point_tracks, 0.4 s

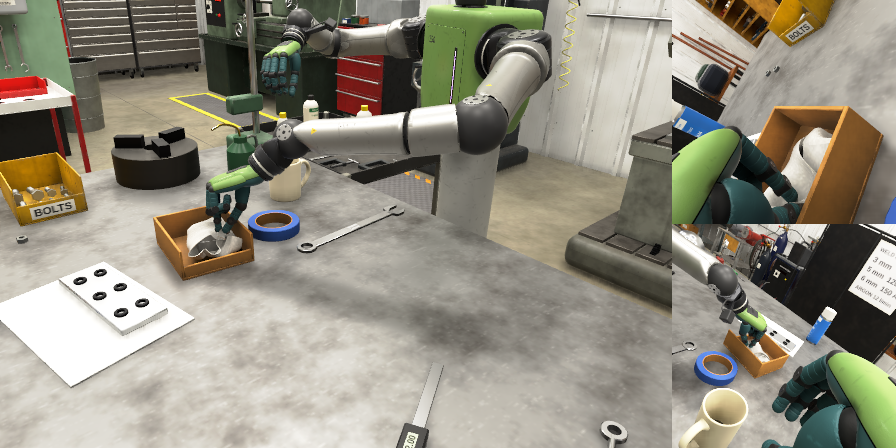R -121 -335 1305, 3 100 6, -45 7 -89, 25, tips 15 27 124, 21 66 125, 4 67 126, -13 67 121, -28 70 110. L -222 4 1018, -20 95 23, 98 20 4, 0, tips 14 -39 124, 17 -54 126, 6 -44 65, -10 -42 57, -22 -41 52. Camera 1398, 1 -90 -43
0: (284.6, 40.4, 1.297)
1: (291.2, 90.6, 1.324)
2: (281.8, 87.8, 1.285)
3: (0.015, 0.027, 0.124)
4: (0.021, 0.066, 0.125)
5: (0.004, 0.067, 0.126)
6: (-0.013, 0.067, 0.121)
7: (-0.028, 0.070, 0.110)
10: (231.1, 165.2, 0.990)
11: (226.6, 226.1, 1.018)
12: (216.4, 224.1, 1.018)
13: (0.014, -0.039, 0.124)
14: (0.017, -0.054, 0.126)
15: (0.006, -0.044, 0.065)
16: (-0.010, -0.042, 0.057)
17: (-0.022, -0.041, 0.052)

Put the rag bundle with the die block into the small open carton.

10: (230.9, 162.8, 0.988)
11: (228.1, 224.3, 1.016)
12: (214.6, 221.6, 1.015)
13: (0.015, -0.032, 0.124)
14: (0.016, -0.062, 0.125)
15: (0.006, -0.045, 0.073)
16: (-0.010, -0.040, 0.067)
17: (-0.021, -0.039, 0.059)
